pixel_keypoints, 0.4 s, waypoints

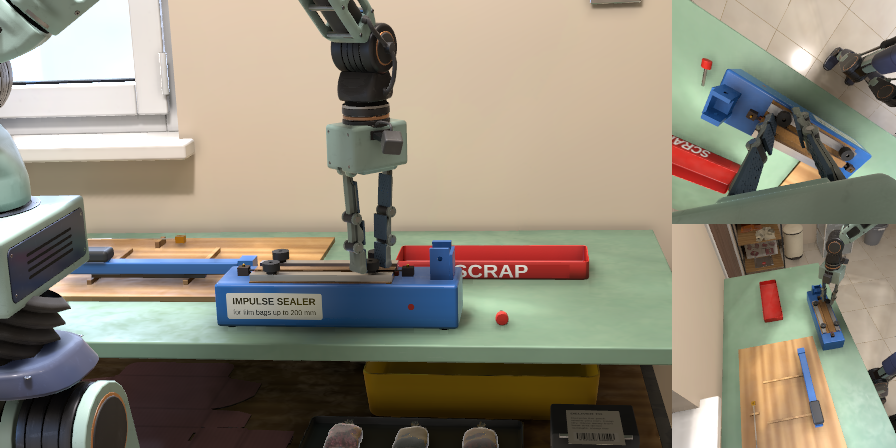R 47 41 1532, 4 97 24, -80 17 -58, 30. Base. Camera 504, -5 -97 -23

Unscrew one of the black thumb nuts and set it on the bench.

R530415501551544487516543514 B500500500
